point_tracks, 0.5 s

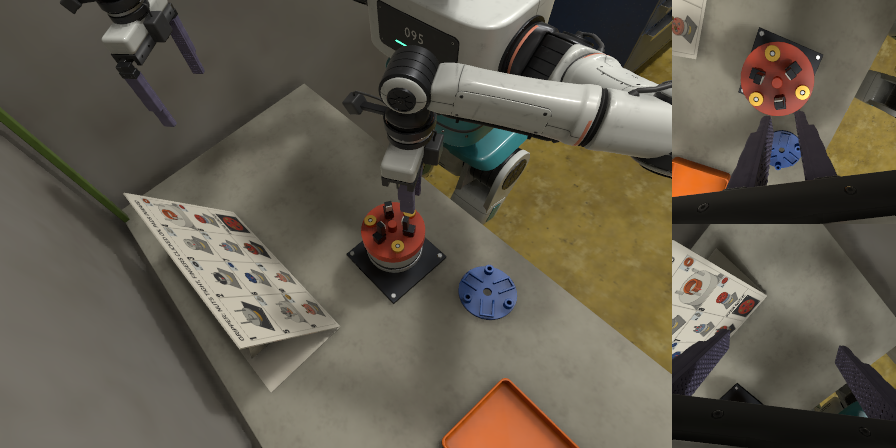R -292 -250 786, 17 49 86, 23 -86 45, 128. L 129 -46 716, 16 49 86, 35 -84 41, 27. Base. Camera 866, -16 -49 -86
0: (146.3, 36.7, 0.683)
1: (165.4, 121.1, 0.753)
2: (196.3, 65.0, 0.819)
10: (409.0, 152.7, 0.614)
11: (413.2, 185.8, 0.726)
12: (405.7, 207.9, 0.707)
base: (0.000, 0.000, 0.000)

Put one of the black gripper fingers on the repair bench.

0: (146.3, 36.9, 0.684)
1: (165.3, 121.2, 0.753)
2: (196.3, 65.1, 0.819)
10: (406.2, 181.7, 0.667)
11: (411.2, 207.8, 0.780)
12: (404.1, 229.1, 0.760)
